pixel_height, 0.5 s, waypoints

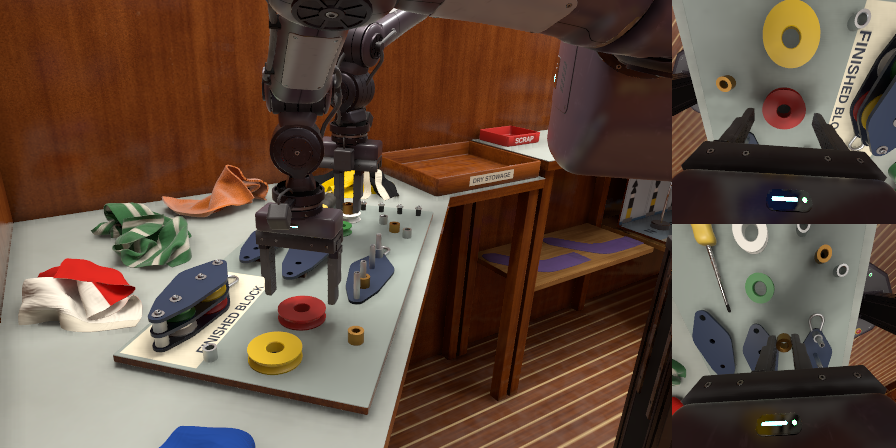R 24 313 879, 0 100 0, 96 0 -28, 21. L -49 354 635, 0 100 0, -96 0 28, 84. Base. Camera 416, 0 37 93, 100 0 0

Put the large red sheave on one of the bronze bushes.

R372225102500500500489 L300289062500500500500 B500500500
